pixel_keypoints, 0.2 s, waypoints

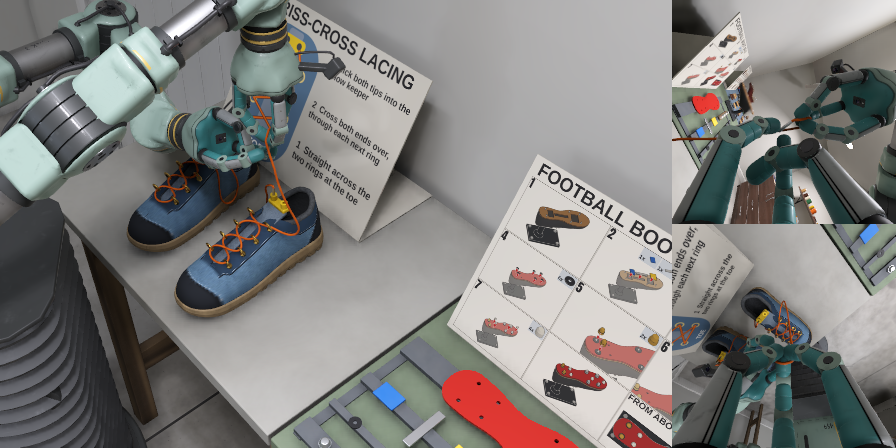R -91 -125 1141, 0 72 70, -59 56 -58, 0, tips 0 -9 147, 7 4 146, -7 3 145. L -107 -112 1183, 76 20 -62, -2 -94 -33, 21, tips 0 -28 103, 12 -6 146, -12 -7 147. Base. Camera 1000, 0 -72 -70

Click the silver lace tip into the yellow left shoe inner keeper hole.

R429256500439361500431371500t500502499i497499499m503499499 L371367500426373502426393496t500500498i490505496m510506496 B500500500
